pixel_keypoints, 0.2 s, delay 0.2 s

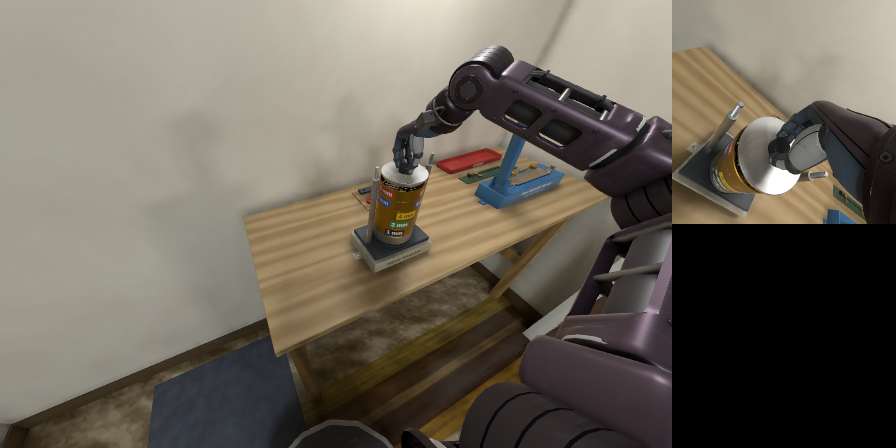R 152 -128 494, 1 74 67, -42 -61 67, 21, tips 12 23 104, 17 56 106, 3 56 105, -11 51 102, -23 52 92. Base. Head -20 42. Camera 501, -2 -74 -67

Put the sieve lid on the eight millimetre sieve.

R579326507570417515563410494t502518494i500488497m501494498r500500500l500501500 B500500500
